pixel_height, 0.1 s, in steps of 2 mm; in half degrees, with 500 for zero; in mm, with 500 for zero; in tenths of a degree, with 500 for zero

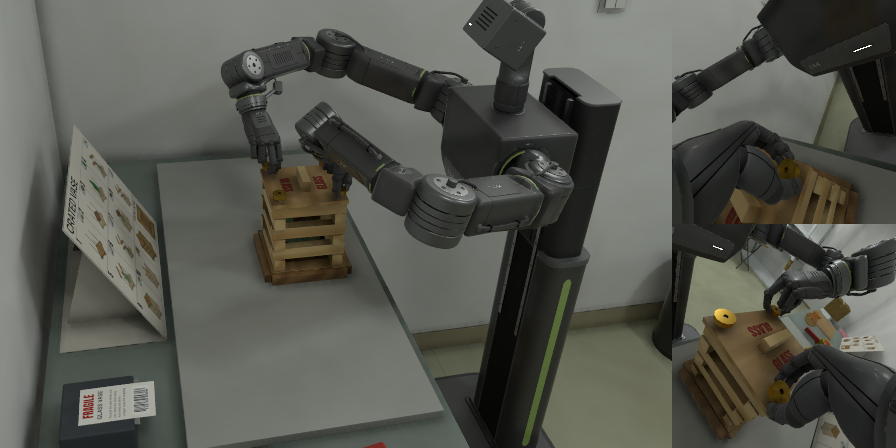R -105 732 1395, 1 100 0, 49 0 -87, 24, tips 12 21 105, 20 57 106, 5 58 105, -8 34 56, -18 33 50. L 46 731 1306, 1 100 2, -34 2 -94, 22, tips 14 -21 104, 20 -54 106, 6 -56 105, -8 -36 47, -19 -35 43. Base. Camera 1788, 3 53 85, 100 -5 0

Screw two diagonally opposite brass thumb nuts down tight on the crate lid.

R268164528499503501484t500502500i500498500m500495500r500500500l500500500 L339186530498486500503t500502500i500499500m500499500r500500500l500500500 B500500500
